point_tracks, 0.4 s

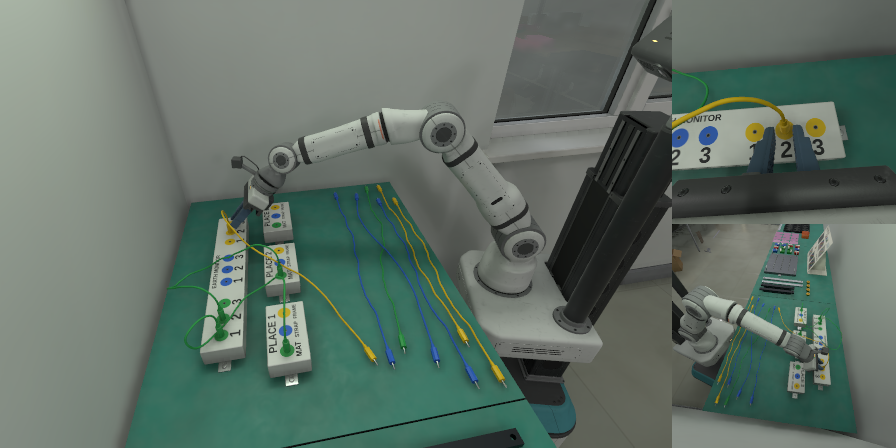R -268 -10 953, -64 69 34, -19 -57 80, 20. Base. Camera 1424, -1 -81 -59
0: (260.4, 187.1, 0.912)
1: (234.6, 223.6, 0.937)
2: (235.1, 215.3, 0.969)
base: (0.000, 0.000, 0.000)

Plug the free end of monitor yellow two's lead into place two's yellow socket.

0: (270.6, 152.7, 0.855)
1: (247.7, 195.2, 0.885)
2: (249.9, 188.6, 0.919)
